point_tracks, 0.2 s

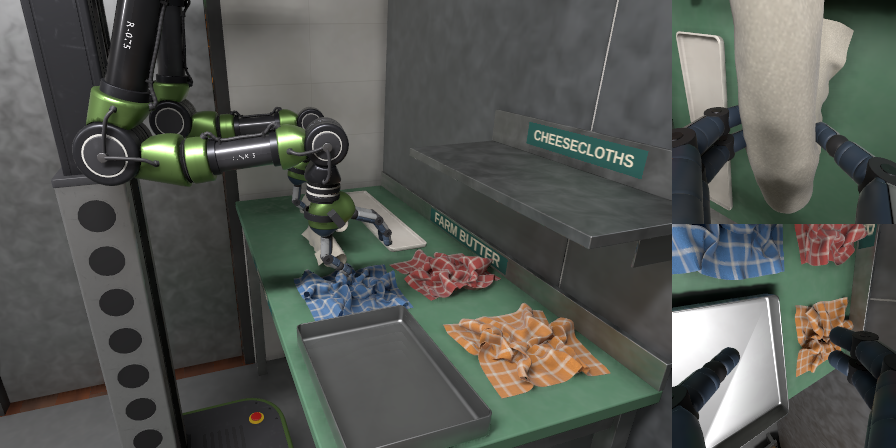R 55 56 881, 56 67 49, 76 -65 1, 78, tips 0 -48 145, 12 47 147, -12 47 147. L -45 -52 1282, 37 81 47, -87 47 -13, 49, tips 0 32 145, 12 -36 147, -12 -33 147. Base. Camera 1393, -1 -92 -39
0: (327.9, 209.4, 0.823)
1: (344.0, 268.5, 0.881)
2: (382.8, 235.3, 0.882)
3: (0.000, -0.048, 0.145)
4: (0.012, 0.047, 0.147)
5: (-0.012, 0.047, 0.147)
10: (301.7, 167.5, 1.226)
11: (307.9, 210.2, 1.278)
12: (329.6, 198.7, 1.287)
13: (0.000, 0.032, 0.145)
14: (0.012, -0.036, 0.147)
15: (-0.012, -0.033, 0.147)
base: (0.000, 0.000, 0.000)

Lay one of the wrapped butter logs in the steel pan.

0: (327.8, 209.3, 0.823)
1: (343.9, 268.4, 0.881)
2: (382.8, 235.1, 0.882)
3: (0.000, -0.049, 0.145)
10: (301.6, 167.3, 1.226)
11: (310.2, 208.7, 1.279)
12: (327.2, 199.7, 1.286)
13: (0.000, 0.008, 0.138)
14: (0.012, -0.015, 0.142)
15: (-0.012, -0.014, 0.142)
base: (-0.001, -0.008, 0.000)
